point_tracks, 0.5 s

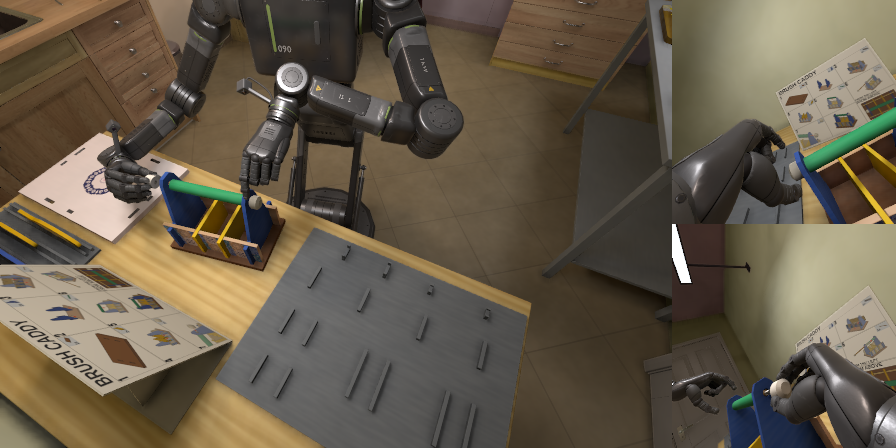R -435 -102 739, 96 21 -17, -24 40 -88, 21, tips 15 27 124, 21 63 126, 4 64 125, -12 58 122, -28 59 109. L -171 -81 672, -23 82 53, 24 -48 84, 38, tips 15 -10 125, 15 -83 126, 6 -44 74, -10 -40 66, -21 -39 60. Base. Camera 720, -1 -57 -82
0: (105.0, 169.9, 0.759)
1: (154.8, 176.9, 0.757)
2: (141.3, 181.8, 0.721)
3: (0.015, 0.027, 0.124)
4: (0.021, 0.063, 0.126)
5: (0.004, 0.064, 0.125)
6: (-0.012, 0.058, 0.122)
7: (-0.028, 0.059, 0.109)
10: (260.0, 129.9, 0.608)
11: (260.2, 180.0, 0.696)
12: (247.5, 190.3, 0.647)
13: (0.015, -0.010, 0.125)
14: (0.015, -0.083, 0.126)
15: (0.006, -0.044, 0.074)
16: (-0.010, -0.040, 0.066)
17: (-0.021, -0.039, 0.060)
base: (0.000, 0.000, 0.000)

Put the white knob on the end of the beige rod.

0: (105.3, 169.8, 0.759)
1: (152.8, 177.7, 0.750)
2: (144.1, 180.8, 0.727)
3: (0.017, 0.045, 0.120)
4: (0.021, 0.052, 0.122)
5: (0.005, 0.057, 0.123)
7: (-0.027, 0.060, 0.109)
10: (261.0, 130.5, 0.609)
11: (261.0, 180.6, 0.696)
12: (248.5, 190.9, 0.648)
13: (0.015, -0.011, 0.125)
14: (0.015, -0.082, 0.126)
17: (-0.021, -0.040, 0.060)
